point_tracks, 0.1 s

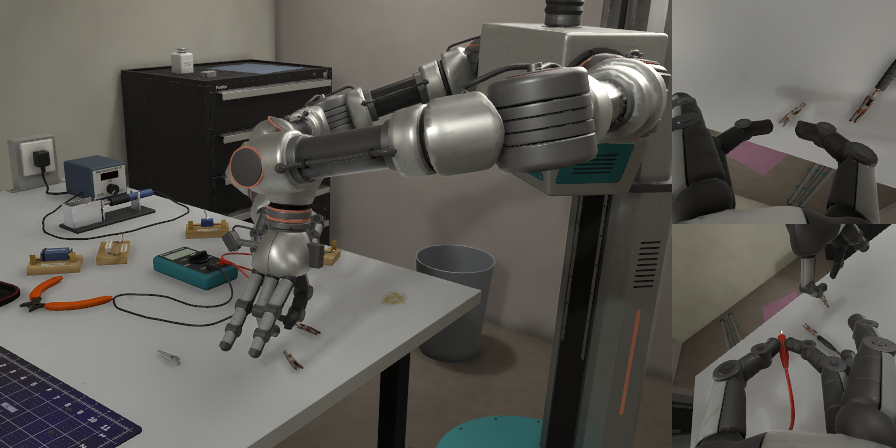R -53 39 1118, 44 60 -67, -89 40 -23, 3, tips 0 -13 144, 23 78 145, 0 8 145, -23 78 145. L -75 148 952, -8 98 19, 44 -14 89, 23, tips 0 21 129, 23 -98 133, 0 -19 131, -23 -103 129. Base. Camera 1249, 2 -95 -31
0: (273.6, 204.0, 1.198)
1: (308.7, 244.3, 1.121)
2: (295.8, 250.1, 1.115)
3: (0.000, -0.013, 0.144)
4: (0.023, 0.078, 0.145)
5: (0.000, 0.008, 0.145)
6: (-0.023, 0.078, 0.145)
10: (285.8, 245.8, 0.929)
11: (287.9, 326.5, 0.971)
12: (272.1, 335.1, 0.933)
13: (0.000, 0.021, 0.129)
14: (0.023, -0.098, 0.133)
15: (0.000, -0.019, 0.131)
16: (-0.023, -0.103, 0.129)
base: (0.000, 0.000, 0.000)

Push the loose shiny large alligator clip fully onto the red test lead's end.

0: (273.5, 204.0, 1.198)
1: (307.7, 244.7, 1.120)
2: (296.6, 249.8, 1.116)
3: (0.000, 0.000, 0.138)
4: (0.023, 0.077, 0.145)
5: (0.000, -0.010, 0.136)
10: (266.7, 242.2, 0.924)
11: (268.9, 322.5, 0.969)
12: (263.2, 333.2, 0.927)
14: (0.023, -0.102, 0.129)
16: (-0.023, -0.102, 0.129)
